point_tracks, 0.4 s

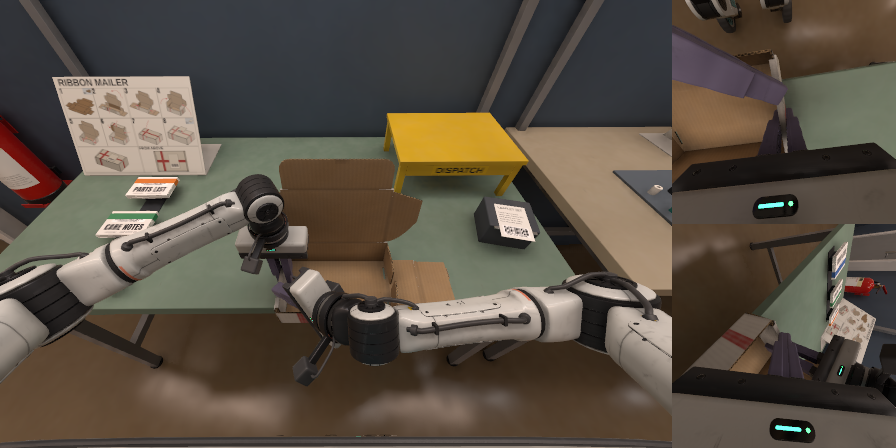R -114 134 528, -62 0 78, -46 -81 -37, 0. L -119 126 607, 0 64 77, -100 0 0, 9. Base. Head 0 50. Camera 578, 0 -65 -76
0: (311.7, 303.4, 0.434)
1: (281.9, 292.3, 0.531)
2: (276.7, 285.3, 0.524)
10: (275.0, 247.7, 0.515)
11: (278.1, 276.8, 0.607)
12: (290.5, 276.7, 0.607)
base: (0.000, 0.000, 0.000)
head: (-0.001, 0.870)

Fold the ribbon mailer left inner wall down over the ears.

0: (313.4, 305.9, 0.450)
1: (286.9, 296.9, 0.550)
2: (281.7, 290.1, 0.544)
10: (274.5, 248.4, 0.518)
11: (276.7, 277.5, 0.610)
12: (290.7, 277.5, 0.610)
head: (-0.003, 0.869)
